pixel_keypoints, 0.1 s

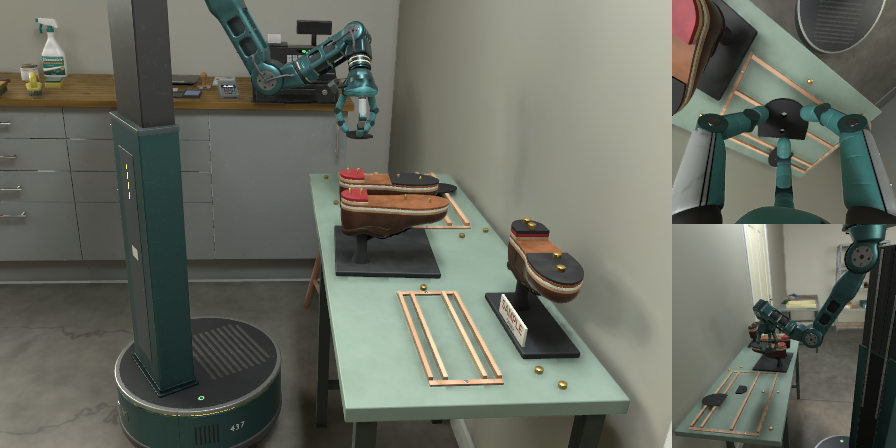R 58 -257 1693, -4 92 38, -16 -39 91, 45, tips 0 -30 152, 27 16 153, -27 15 152. Base. Camera 657, 3 -92 -39

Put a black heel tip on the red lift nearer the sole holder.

R523290499522360503518354495t500508497i488493496m510494496 B530499456
